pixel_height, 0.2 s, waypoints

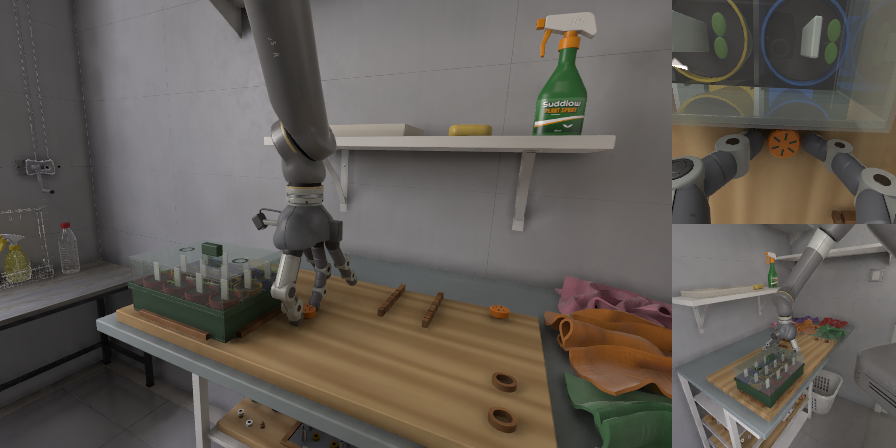R -44 248 541, 2 100 2, 46 -2 89, 36, tips 0 -31 176, 30 123 159, 0 28 178, -30 121 160. Base. Camera 294, 1 19 98, 100 -3 0

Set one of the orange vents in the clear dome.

R305303045500500500490t500505500i500502498m500494500r500504496 B500500500
